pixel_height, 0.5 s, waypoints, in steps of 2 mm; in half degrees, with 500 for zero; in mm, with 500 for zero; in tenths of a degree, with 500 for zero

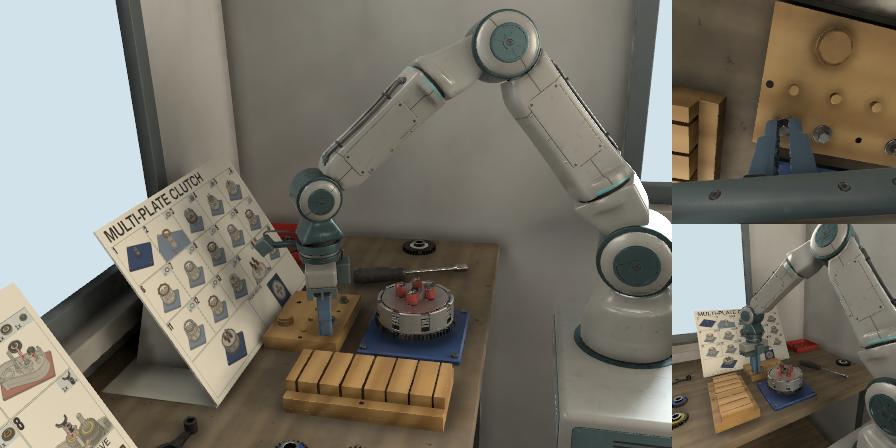R -48 542 975, 1 100 0, -2 0 100, 9. Base. Camera 1402, -2 35 94, 100 6 0

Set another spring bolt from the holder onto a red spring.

R324312440500500500491 B500500500
